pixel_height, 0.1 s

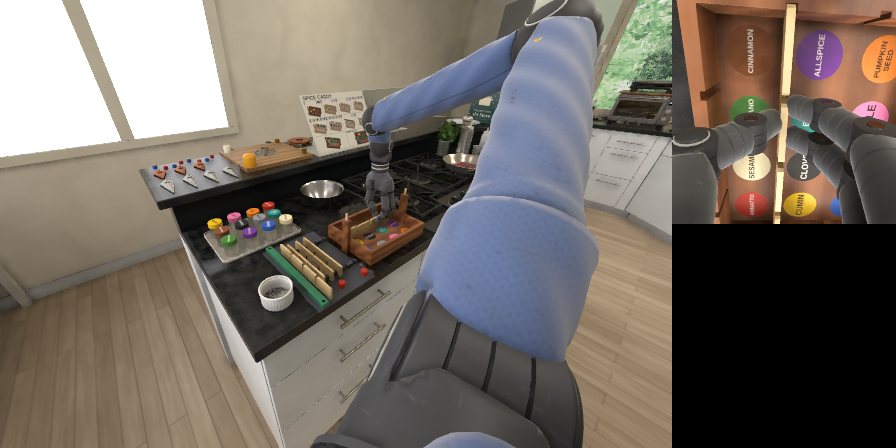R 160 492 863, 4 100 -3, 64 -5 -77, 0, tips 0 -12 176, 15 10 177, -15 10 177. Base. Head -59 31. Camera 543, 0 52 85, 100 0 0

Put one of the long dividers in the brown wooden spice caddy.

R377215050500500500500t500506497i500495498m500495498 B500500500
